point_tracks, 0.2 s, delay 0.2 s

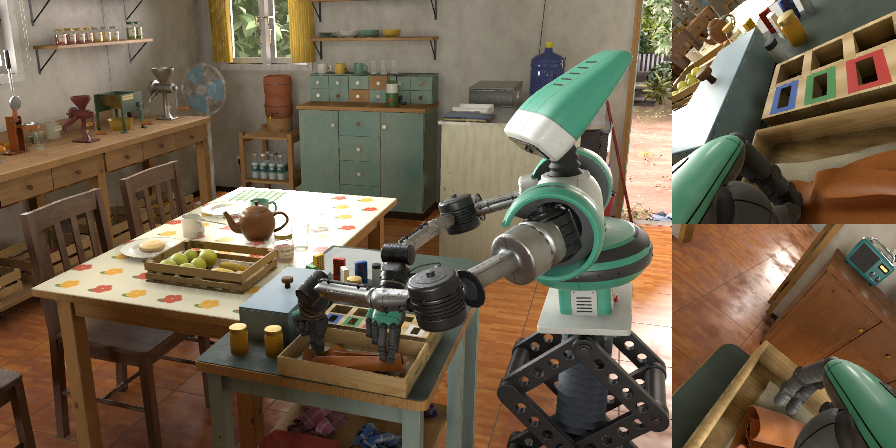R 126 287 1580, 2 95 30, -34 29 -90, 43, tips 15 18 124, 24 76 125, 6 76 125, -10 40 66, -22 39 59. L -42 292 1653, 3 95 30, 15 29 -95, 0, tips 16 -40 125, 24 -48 125, 6 -49 126, -10 -43 56, -22 -42 51. Base. Camera 1594, -2 -96 -29
0: (391.2, 301.4, 1.545)
1: (394.5, 344.3, 1.609)
2: (387.0, 356.8, 1.552)
3: (0.015, 0.018, 0.124)
4: (0.024, 0.076, 0.125)
5: (0.006, 0.076, 0.125)
6: (-0.010, 0.040, 0.066)
7: (-0.022, 0.039, 0.059)
10: (315.0, 299.8, 1.618)
11: (317.7, 348.7, 1.644)
12: (316.6, 344.8, 1.663)
13: (0.016, -0.040, 0.125)
14: (0.024, -0.048, 0.125)
15: (0.006, -0.049, 0.126)
16: (-0.010, -0.043, 0.056)
17: (-0.022, -0.042, 0.051)
base: (0.000, 0.000, 0.000)

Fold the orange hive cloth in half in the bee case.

0: (392.5, 306.8, 1.550)
1: (395.7, 349.4, 1.614)
2: (388.3, 362.1, 1.557)
4: (0.024, 0.075, 0.125)
7: (-0.021, 0.039, 0.060)
10: (315.0, 299.8, 1.618)
11: (317.7, 348.7, 1.644)
12: (316.6, 344.9, 1.663)
13: (0.020, -0.076, 0.105)
14: (0.018, -0.031, 0.117)
15: (0.003, -0.030, 0.114)
16: (-0.011, -0.042, 0.056)
17: (-0.021, -0.042, 0.051)
